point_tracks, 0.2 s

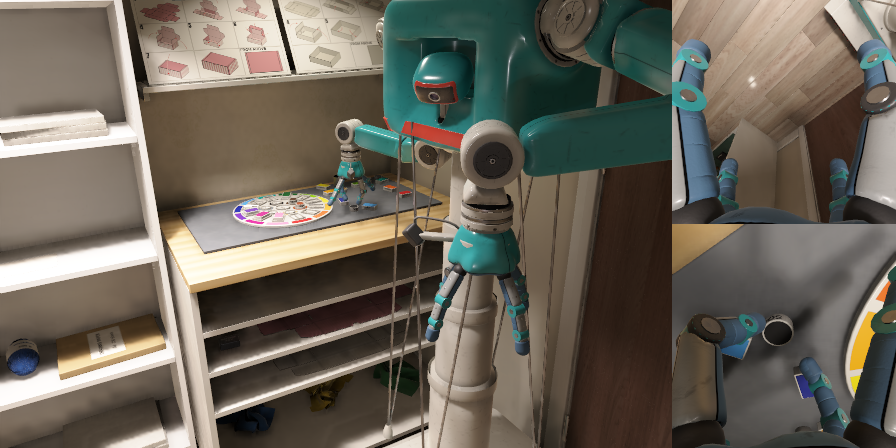R 50 -78 1636, 4 93 36, -68 -24 69, 43, tips 0 -28 123, 94 0 111, 0 28 123, -96 0 108. L 184 119 665, 4 94 35, -44 -30 85, 126, tips 0 73 123, 73 0 123, 0 -73 123, -73 0 123. Base. Camera 550, -4 -94 -35
0: (350.0, 160.9, 1.593)
1: (358.1, 200.2, 1.615)
2: (344.1, 196.2, 1.658)
3: (0.000, -0.028, 0.123)
4: (0.094, 0.000, 0.111)
5: (0.000, 0.028, 0.123)
6: (-0.096, 0.000, 0.108)
10: (484.6, 229.0, 0.623)
11: (443.5, 292.7, 0.727)
12: (521.2, 344.8, 0.603)
13: (0.000, 0.073, 0.123)
14: (0.073, 0.000, 0.123)
15: (0.000, -0.073, 0.123)
16: (-0.073, 0.000, 0.123)
base: (0.000, 0.000, 0.000)

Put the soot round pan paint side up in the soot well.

0: (351.8, 162.7, 1.596)
1: (360.0, 201.9, 1.617)
2: (345.9, 197.8, 1.661)
4: (0.097, 0.000, 0.108)
5: (0.000, 0.029, 0.123)
6: (-0.097, 0.000, 0.108)
10: (484.4, 229.0, 0.623)
11: (443.2, 292.8, 0.727)
12: (520.9, 344.8, 0.603)
